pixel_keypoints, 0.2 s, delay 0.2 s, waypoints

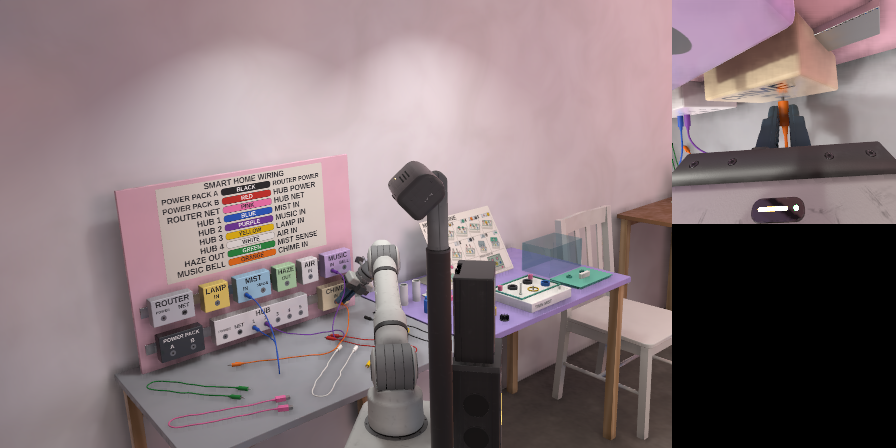R 19 287 2374, -63 71 31, 71 37 59, 11. Base. Camera 1691, -6 -97 -25

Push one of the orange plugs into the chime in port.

R522579504500610506504612503 B501500500
